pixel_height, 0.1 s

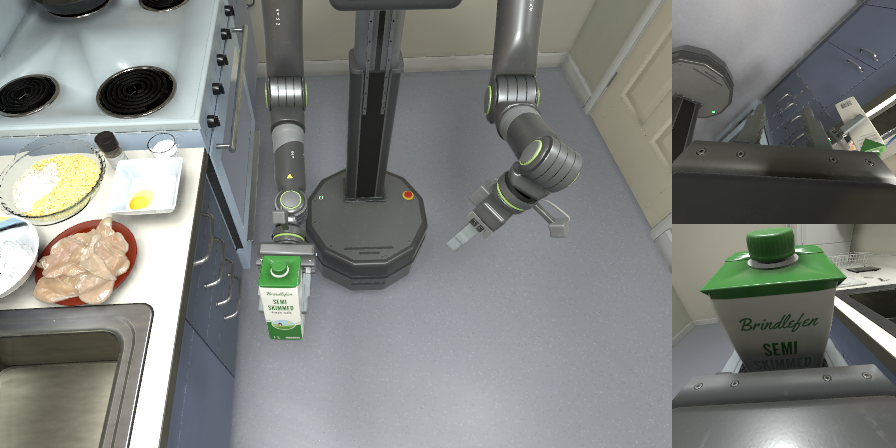R -98 747 303, -2 11 -99, -100 0 2, 67. L 231 671 408, -41 91 -5, -63 -32 -70, 45. Camera 869, 0 84 55, 100 0 0

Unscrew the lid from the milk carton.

R306304115502482502495 L451234206500509488500
